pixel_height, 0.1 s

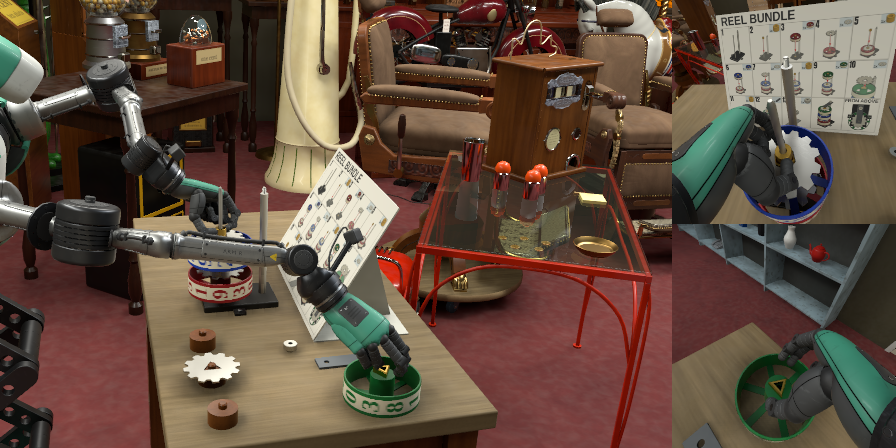R 114 660 1145, 34 88 32, 69 0 -73, 53, tips 15 14 124, 24 82 125, 6 82 125, -10 40 66, -22 39 59. L -199 588 1474, 36 87 -34, -74 5 -67, 8, tips 18 -30 107, 18 -61 109, 6 -45 63, -10 -43 56, -22 -41 51. Base. Camera 736, 2 35 94, 100 -5 0

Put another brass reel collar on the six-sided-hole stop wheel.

R382370050500500500503t500497500i500500500m500500500r499500500l500500499 L222236145500500500503t500503500i500499500m500500500r500500500l500500500 B500500500
